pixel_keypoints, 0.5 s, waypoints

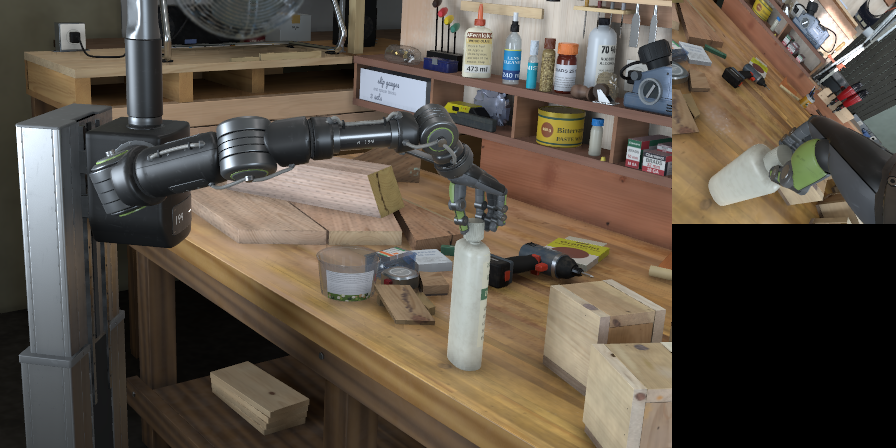R 239 -1 1662, 1 95 30, 81 -18 55, 30, tips 16 31 113, 25 79 114, 7 75 115, -11 72 111, -28 74 99. Camera 731, 3 -96 -29

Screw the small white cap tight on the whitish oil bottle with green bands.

R636401503626503507642500496t503520493i499493500m499489498r500499500l500499500
